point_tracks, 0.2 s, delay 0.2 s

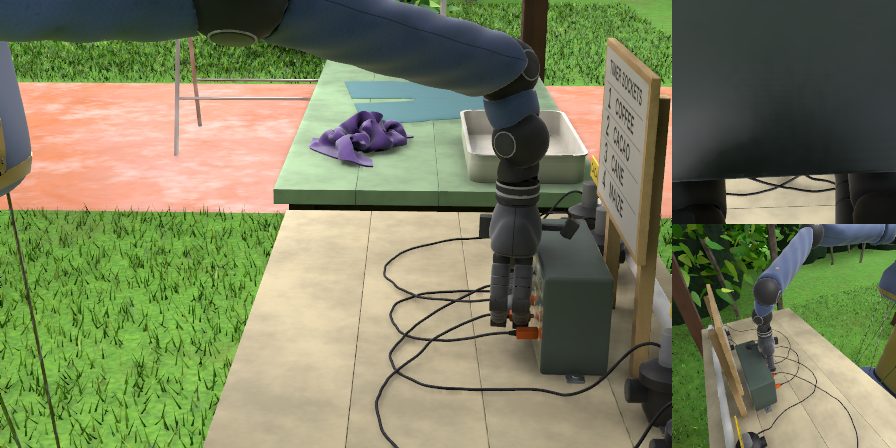R 248 135 1591, 0 94 33, -21 32 -92, 5, tips 0 -16 158, 15 13 161, -15 11 160. Camera 664, -1 -95 -31
0: (514.1, 238.7, 1.551)
1: (510.4, 314.6, 1.602)
2: (509.3, 321.7, 1.579)
3: (0.000, -0.016, 0.158)
4: (0.015, 0.013, 0.161)
5: (-0.015, 0.011, 0.160)

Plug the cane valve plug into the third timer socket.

0: (521.1, 239.1, 1.549)
1: (517.3, 315.8, 1.598)
2: (516.5, 321.5, 1.579)
3: (0.000, 0.001, 0.149)
4: (0.015, -0.003, 0.152)
5: (-0.015, -0.003, 0.153)
